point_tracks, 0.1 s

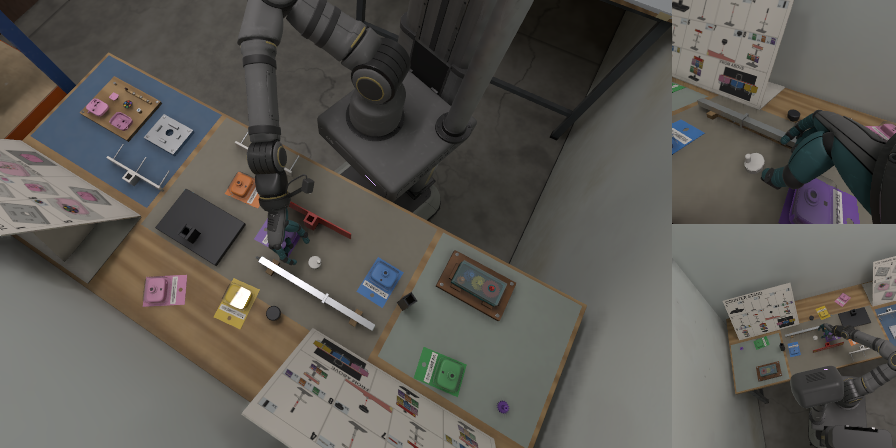R -81 59 815, 52 52 68, -48 83 -27, 27, tips 13 12 104, 13 67 105, 5 37 62. Base. Camera 1640, -2 -32 -95
0: (263.0, 220.9, 0.733)
1: (303.6, 240.6, 0.821)
2: (292.8, 258.6, 0.808)
3: (0.013, 0.012, 0.104)
4: (0.013, 0.067, 0.105)
5: (0.005, 0.037, 0.062)
base: (0.000, 0.000, 0.000)

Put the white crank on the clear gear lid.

0: (264.8, 222.6, 0.745)
1: (304.6, 241.7, 0.833)
2: (293.8, 259.6, 0.820)
3: (0.012, 0.012, 0.104)
5: (0.005, 0.037, 0.063)
